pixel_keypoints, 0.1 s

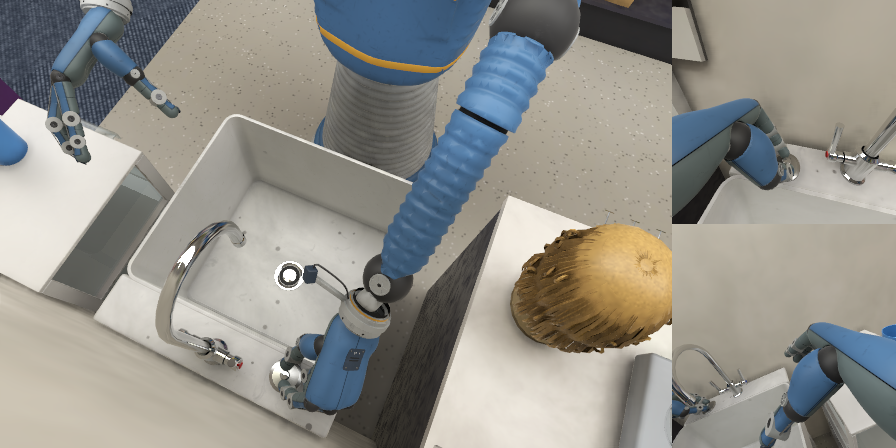R -408 -185 809, 44 84 30, -79 53 -30, 154, tips 26 -17 196, 37 167 199, 7 168 200, -22 168 194. L -94 301 824, -57 31 76, -1 -93 38, 4, tips 27 -51 198, 30 -92 200, 11 -70 110, -19 -65 97. Camera 1771, 0 -38 -93

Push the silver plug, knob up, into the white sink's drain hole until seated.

R252269500331327500247388500 L487708481453705482453720485t501490498i501512496m500500495r500499496
